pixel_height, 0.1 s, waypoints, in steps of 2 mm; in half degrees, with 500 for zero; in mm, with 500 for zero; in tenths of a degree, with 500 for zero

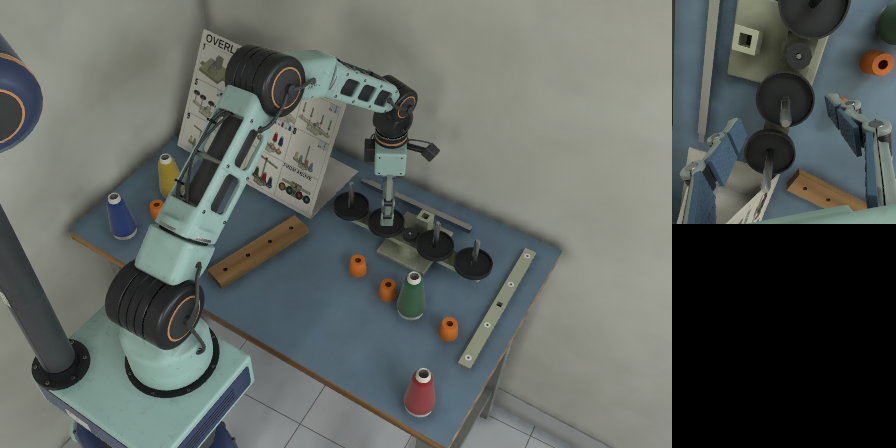R 98 1189 1099, 0 100 1, -5 1 -100, 92. Base. Camera 2083, -1 75 66, 100 1 0

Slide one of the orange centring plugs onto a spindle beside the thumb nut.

R379193466499501500500 B500500500
